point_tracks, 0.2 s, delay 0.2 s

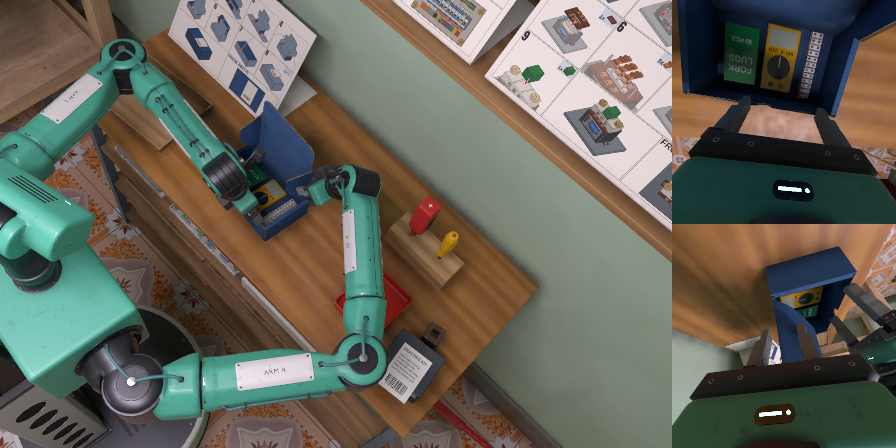R -64 -90 1494, -54 -3 84, -74 49 -46, 38. L -219 -47 1518, 7 27 96, 64 72 -25, 95. Base. Camera 1446, 13 -43 -89
0: (335.5, 183.9, 1.393)
1: (317.2, 179.4, 1.507)
2: (298.7, 190.8, 1.480)
10: (233.0, 187.1, 1.403)
11: (259.0, 220.6, 1.503)
12: (230.0, 186.6, 1.532)
base: (0.000, 0.000, 0.000)

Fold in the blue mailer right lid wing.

0: (331.4, 176.1, 1.397)
1: (308.6, 174.2, 1.503)
2: (302.2, 178.3, 1.495)
10: (233.6, 189.1, 1.412)
11: (259.0, 222.6, 1.513)
12: (230.2, 188.6, 1.542)
